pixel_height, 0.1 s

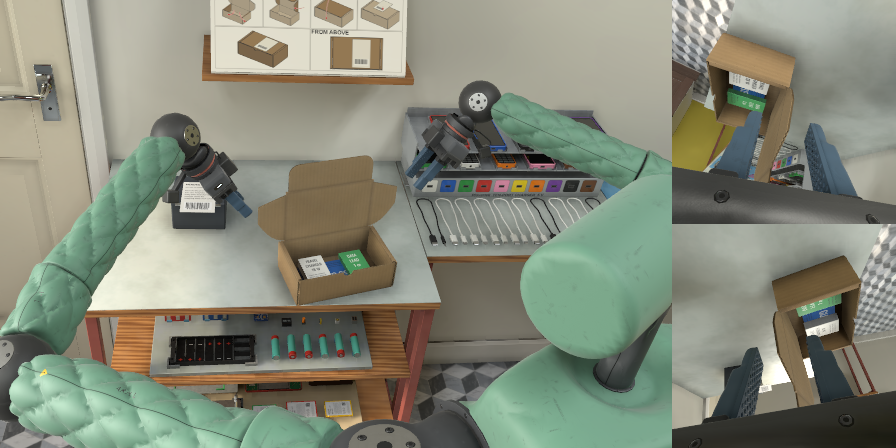R 245 871 1311, -54 82 -21, 28 -6 -96, 40. L -118 871 1174, 54 82 20, -42 6 90, 40. Base. Camera 1062, 5 61 79, 100 -8 0

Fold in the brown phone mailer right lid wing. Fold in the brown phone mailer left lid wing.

R411173192502491502500 L239199192503509500500 B500500500
